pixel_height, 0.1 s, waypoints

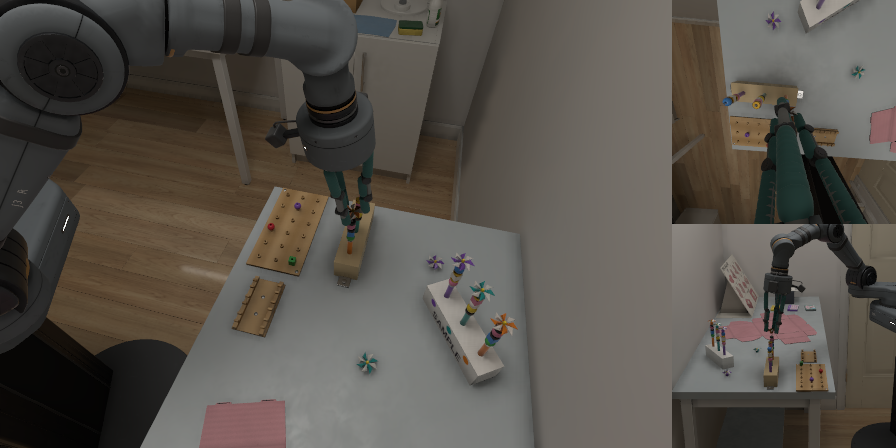R 31 476 436, 16 99 6, 54 -3 -84, 29. Base. Camera 647, 1 77 64, 100 -1 0

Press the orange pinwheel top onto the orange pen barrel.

R350212159500501501471 B500500500
